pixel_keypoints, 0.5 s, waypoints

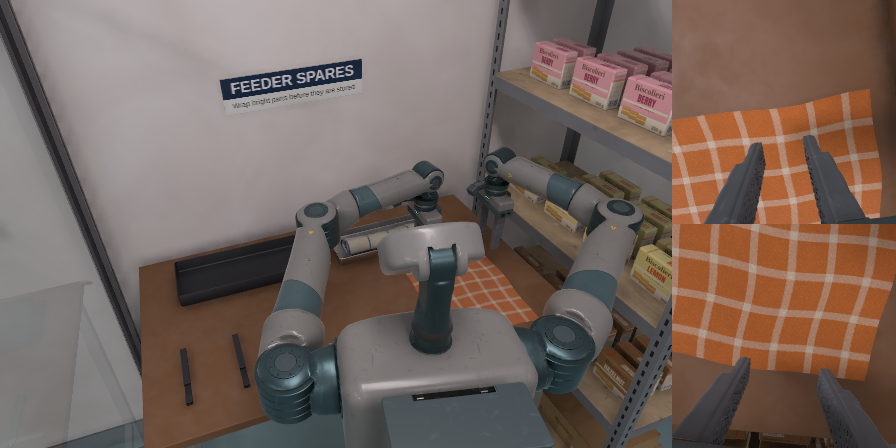R 463 43 1520, 4 82 57, -28 -53 80, 66. L 253 87 1472, 4 82 57, -28 -54 79, 38. Base. Camera 1024, -4 -82 -57

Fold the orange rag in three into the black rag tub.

R654491518653546526643531509 L586513520580553519588570519 B500500500
